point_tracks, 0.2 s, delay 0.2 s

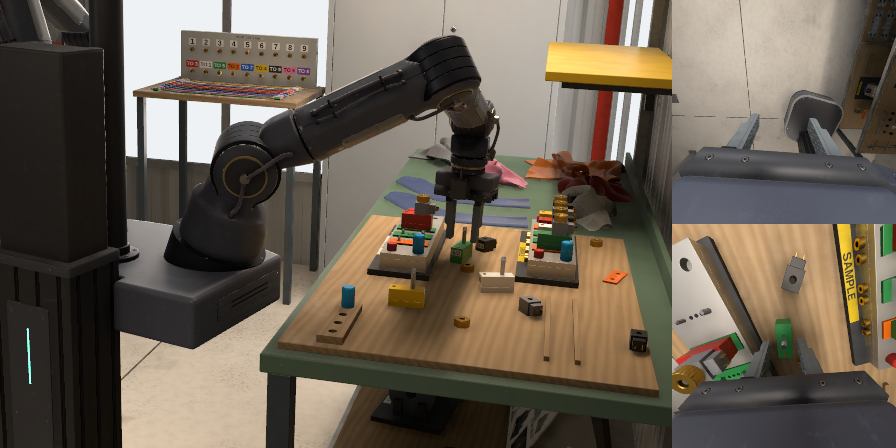R 240 19 1817, -5 96 27, 89 17 -43, 38. L -524 -176 2006, -5 96 27, 96 12 -25, 70. Base. Camera 562, 4 -96 -27
0: (466.7, 171.2, 1.784)
1: (447.0, 230.2, 1.830)
2: (475.9, 235.5, 1.805)
10: (84.0, 81.6, 1.973)
11: (104.4, 141.0, 1.995)
12: (66.1, 136.7, 2.017)
base: (0.000, 0.000, 0.000)

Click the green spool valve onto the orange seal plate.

0: (465.5, 184.7, 1.792)
1: (445.9, 243.1, 1.837)
2: (474.7, 248.5, 1.812)
10: (83.9, 81.6, 1.973)
11: (104.4, 141.0, 1.995)
12: (66.0, 136.7, 2.017)
